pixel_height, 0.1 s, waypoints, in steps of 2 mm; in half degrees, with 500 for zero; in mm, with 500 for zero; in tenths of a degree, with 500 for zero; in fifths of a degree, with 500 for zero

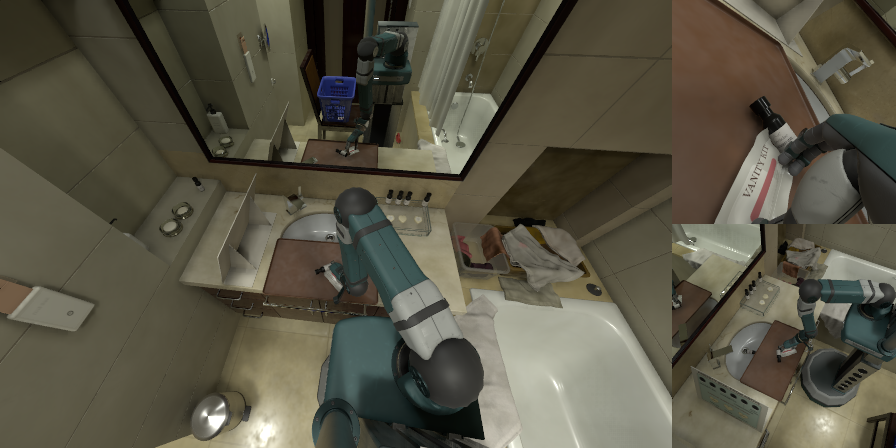R 9 954 384, 5 99 12, -54 -7 84, 59, tips 15 11 124, 21 87 125, 4 84 124. Base. Head 8 55. Camera 1755, 0 82 58, 100 0 0

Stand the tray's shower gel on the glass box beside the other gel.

R337277392501499500535t504476499i500503500m500519501 B500500500 E500500
